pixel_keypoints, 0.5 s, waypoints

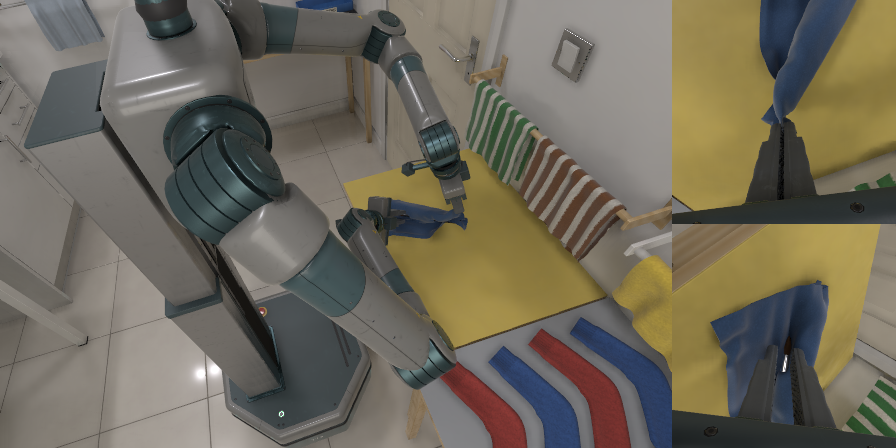R 190 -21 1100, 55 -10 83, 6 -98 -16, 16. L 324 -44 983, 41 50 76, -6 -82 57, 2. Base. Camera 1641, -9 -63 -77

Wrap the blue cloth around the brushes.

R545494500 L612434500619471498621476502 B500500500
